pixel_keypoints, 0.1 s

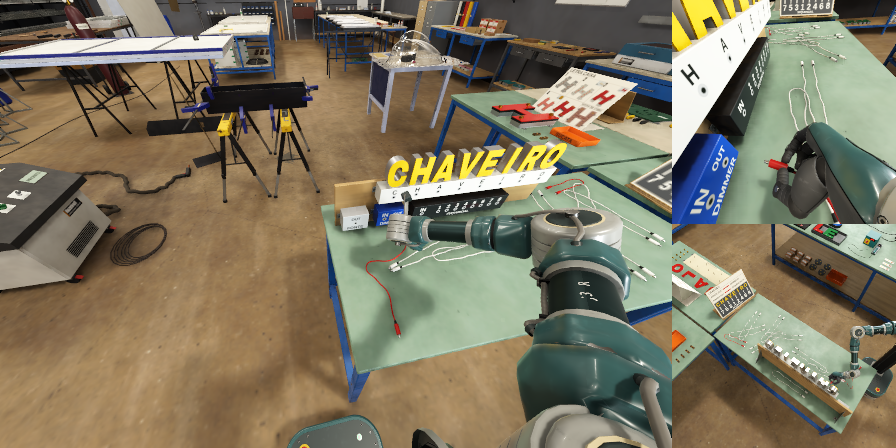R 252 40 811, -14 13 98, 98 16 12, 1, tips 17 34 106, 19 56 109, 7 44 65, -10 42 58, -22 41 52. Base. Head -11 46. Camera 666, 0 -70 -72

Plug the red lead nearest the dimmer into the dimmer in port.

R580511512559516506562517506t500503498i501495497m500500500r500499501l500500501 B500500500 E500500
